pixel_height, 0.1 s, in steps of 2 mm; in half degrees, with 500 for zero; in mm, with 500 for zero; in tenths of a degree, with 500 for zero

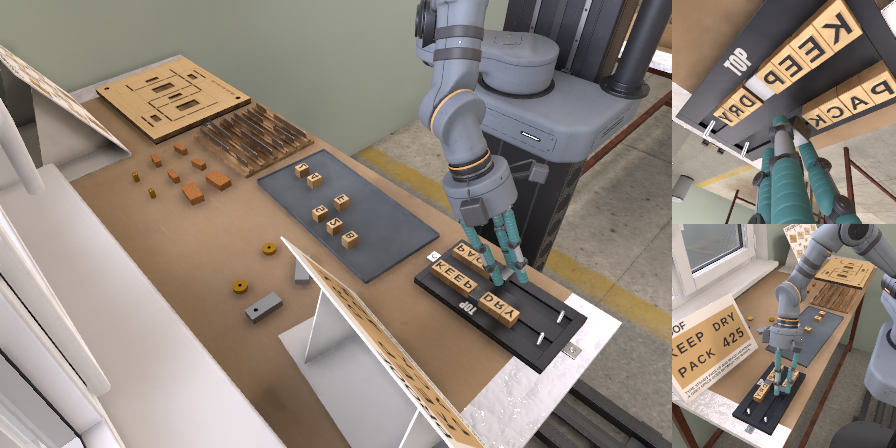R 273 624 536, 40 88 -26, -55 46 70, 31. Base. Camera 1474, -2 69 73, 100 3 0

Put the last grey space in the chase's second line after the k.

R508271424500499500496 B500500500
